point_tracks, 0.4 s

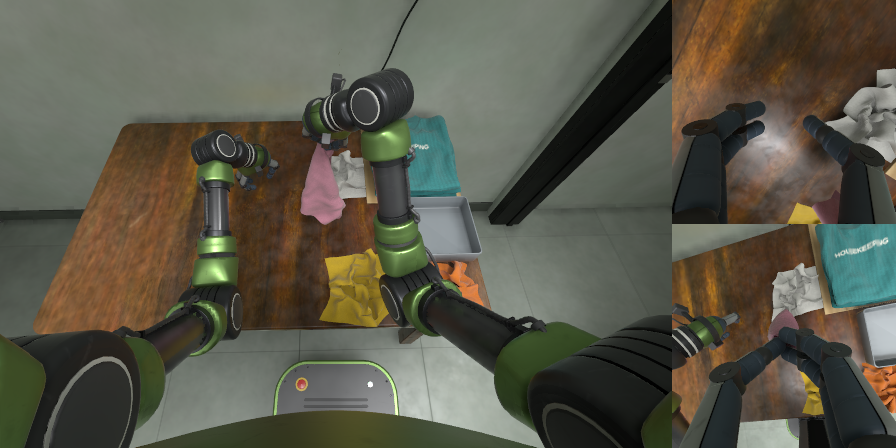R -21 -179 657, -6 3 100, 99 11 6, 0, tips 0 -7 145, 12 3 147, -12 3 147. L -222 -131 900, -8 28 96, 87 -45 21, 39, tips 0 29 146, 12 -27 146, -12 -28 147. Base. Head 0 60. Camera 859, 0 -50 -87
0: (327.4, 119.0, 0.538)
1: (320.7, 138.9, 0.657)
2: (330.0, 140.1, 0.658)
3: (0.000, -0.007, 0.145)
4: (0.012, 0.003, 0.147)
5: (-0.012, 0.003, 0.147)
10: (252.1, 158.7, 0.785)
11: (268.4, 174.0, 0.906)
12: (249.9, 182.5, 0.893)
13: (0.000, 0.029, 0.146)
14: (0.012, -0.027, 0.146)
15: (-0.012, -0.028, 0.147)
base: (0.000, 0.000, 0.000)
head: (-0.001, 1.049)

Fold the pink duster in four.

0: (327.4, 119.0, 0.538)
1: (320.8, 138.9, 0.657)
2: (330.0, 140.1, 0.658)
3: (0.000, 0.003, 0.141)
4: (0.012, -0.005, 0.143)
5: (-0.012, -0.005, 0.143)
10: (252.2, 158.7, 0.785)
11: (268.6, 174.0, 0.906)
12: (250.0, 182.6, 0.893)
13: (0.000, 0.028, 0.146)
14: (0.012, -0.028, 0.147)
base: (0.000, 0.000, -0.001)
head: (0.002, 1.049)
